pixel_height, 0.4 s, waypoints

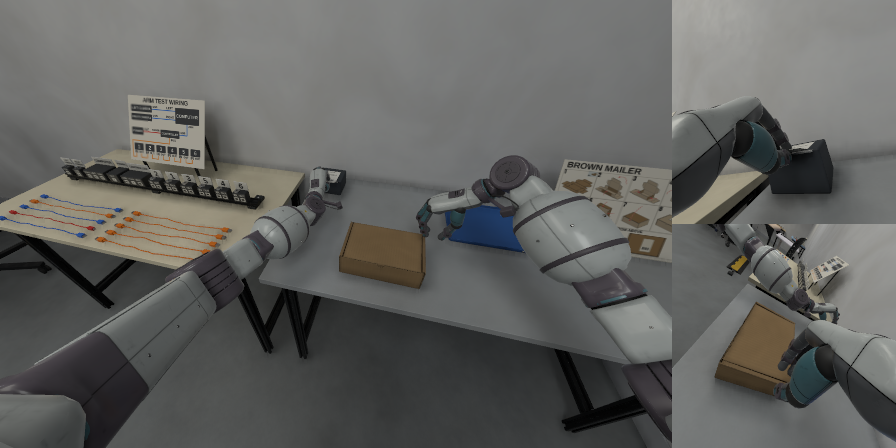R 301 513 538, -3 100 2, -91 -4 42, 24, tips 21 36 153, 30 80 155, 6 80 154. L -42 573 934, 22 55 81, 19 79 -59, 1, tips 22 -52 152, 29 -68 154, 6 -78 154. Base. Camera 655, 0 66 75, 100 0 0

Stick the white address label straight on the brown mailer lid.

R433232142500500500500t500500500i500500500m500499500 L326181080499501500499t500491497i500508497m500505499 B500500500
